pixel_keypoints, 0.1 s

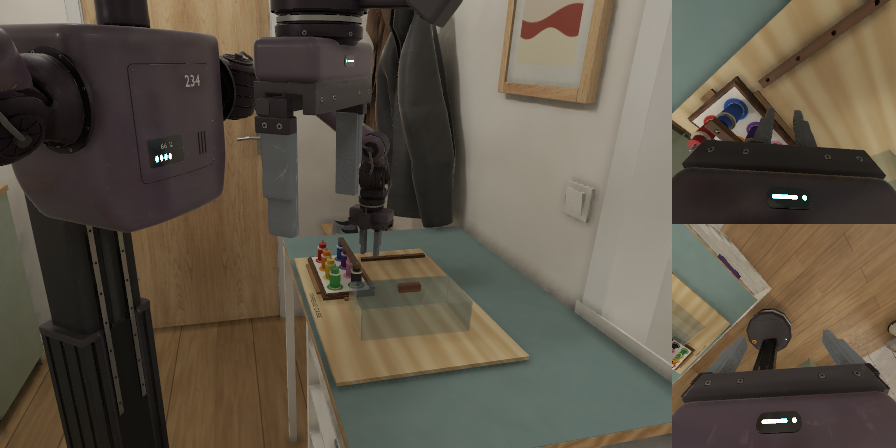R -14 -22 383, -1 94 34, -40 31 -87, 110. L 92 72 1271, -1 94 34, 88 17 -44, 27. Base. Camera 559, 1 -94 -34

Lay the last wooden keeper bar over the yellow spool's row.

R482226500512433500443495500 L538482513543546511530540515 B500500500
